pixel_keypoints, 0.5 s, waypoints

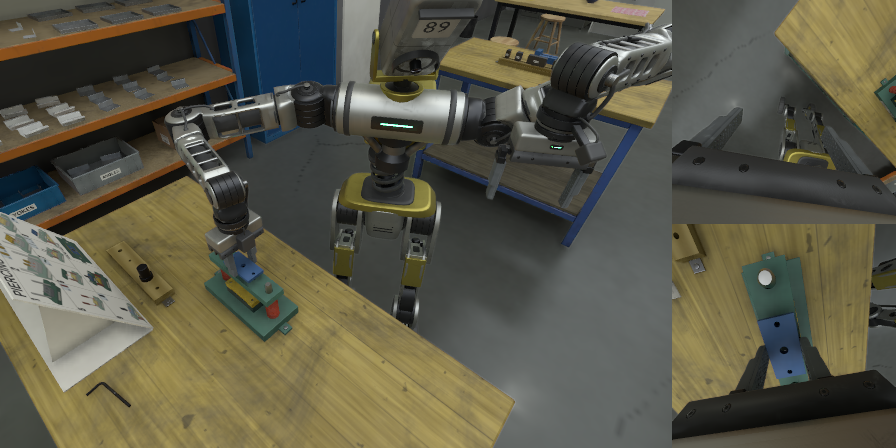R -212 91 849, -1 74 67, 66 -50 56, 44. L 328 -50 640, -1 74 67, -98 -13 13, 110. Base. Camera 776, 1 -74 -67

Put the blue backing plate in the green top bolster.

R398505510398572513416552506 L718360500 B500500500
